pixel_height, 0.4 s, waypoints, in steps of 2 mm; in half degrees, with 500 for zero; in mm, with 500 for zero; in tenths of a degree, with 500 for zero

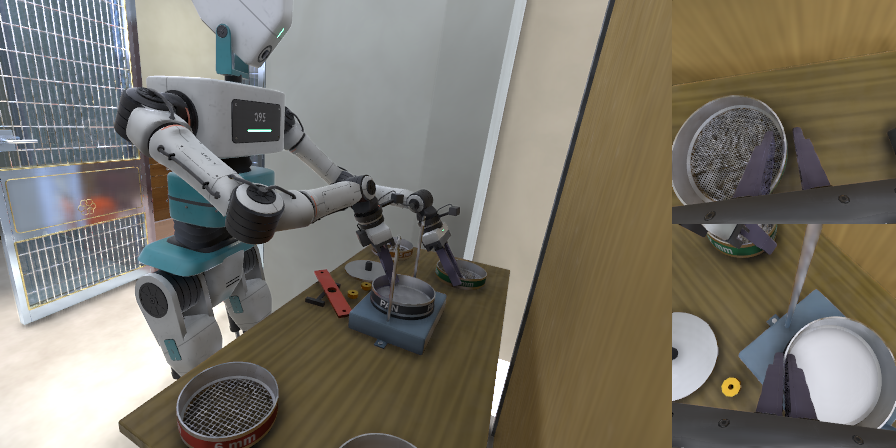R 178 388 810, 43 90 8, 19 0 -98, 4. L 396 433 924, 49 83 -27, -49 0 -87, 26. Base. Camera 1224, 2 30 95, 100 -7 0

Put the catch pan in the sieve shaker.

R392277418500500500522 L456278395500500500474 B500500500
